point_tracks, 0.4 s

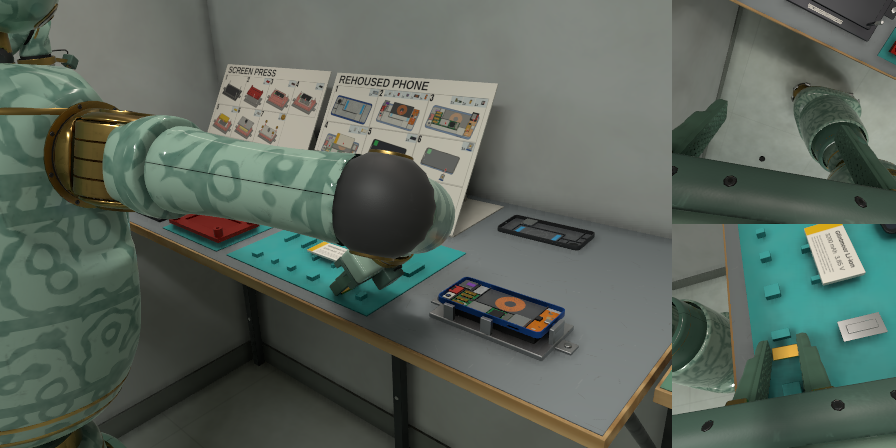R 16 94 941, -44 48 76, 72 -31 62, 26. L -581 -188 1217, 7 92 38, 82 17 -55, 110. Base. Camera 463, -7 -92 -38
0: (382.8, 248.1, 0.850)
1: (334.5, 287.4, 0.927)
2: (355.1, 276.5, 0.956)
10: (39.1, 72.8, 1.172)
11: (72.3, 134.6, 1.182)
12: (37.0, 129.5, 1.253)
base: (0.000, 0.000, 0.000)

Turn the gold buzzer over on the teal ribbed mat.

0: (373.0, 220.9, 0.849)
1: (334.5, 274.7, 0.918)
2: (353.5, 265.0, 0.945)
10: (39.0, 72.8, 1.172)
11: (72.2, 134.6, 1.182)
12: (37.0, 129.5, 1.253)
